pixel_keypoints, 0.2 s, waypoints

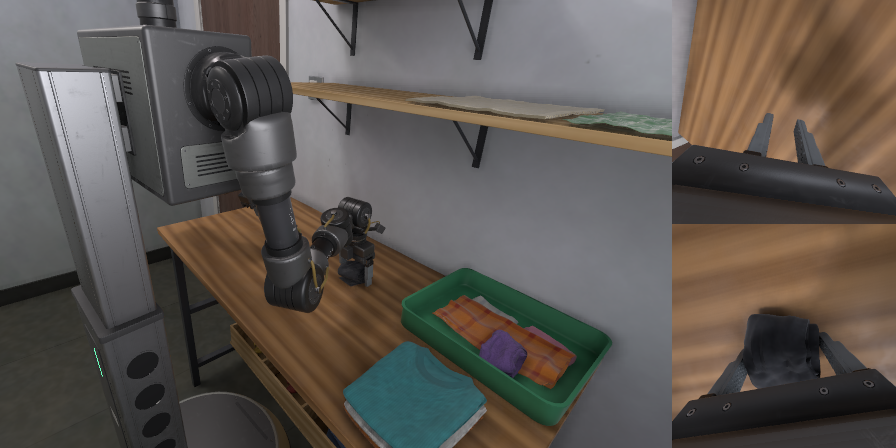R 59 150 1061, 4 88 48, 66 34 -67, 92. L -238 -30 1212, 21 75 63, -53 63 -57, 30. Base. Camera 585, 5 -91 -41

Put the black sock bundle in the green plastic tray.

R518522500507563497531584503 B500500500
